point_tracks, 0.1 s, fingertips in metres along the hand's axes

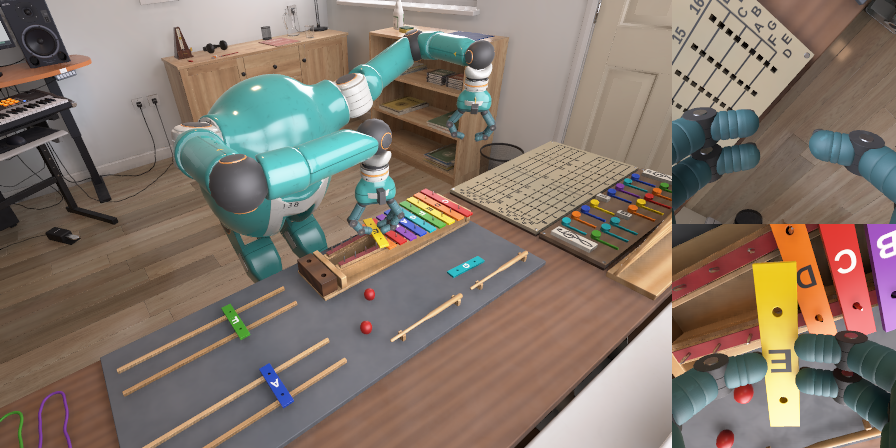R 94 18 929, 8 82 57, 96 -22 19, 16, tips 0 -19 130, 12 14 131, -12 14 131. L 392 -248 1169, 7 82 57, -95 -12 29, 28, tips 0 23 129, 12 -22 130, -12 -22 130. Base. Camera 662, -7 -82 -57
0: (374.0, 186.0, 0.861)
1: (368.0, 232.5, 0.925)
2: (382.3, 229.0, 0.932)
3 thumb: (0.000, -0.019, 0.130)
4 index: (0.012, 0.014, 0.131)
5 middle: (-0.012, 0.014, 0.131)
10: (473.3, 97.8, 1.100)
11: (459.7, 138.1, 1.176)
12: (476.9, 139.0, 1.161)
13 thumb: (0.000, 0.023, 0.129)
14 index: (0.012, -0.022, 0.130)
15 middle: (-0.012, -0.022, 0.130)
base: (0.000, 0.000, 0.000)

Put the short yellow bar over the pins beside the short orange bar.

0: (368.0, 182.8, 0.879)
1: (365.3, 228.3, 0.944)
2: (372.9, 225.4, 0.952)
3 thumb: (0.000, -0.014, 0.127)
4 index: (0.012, 0.010, 0.129)
5 middle: (-0.012, 0.010, 0.129)
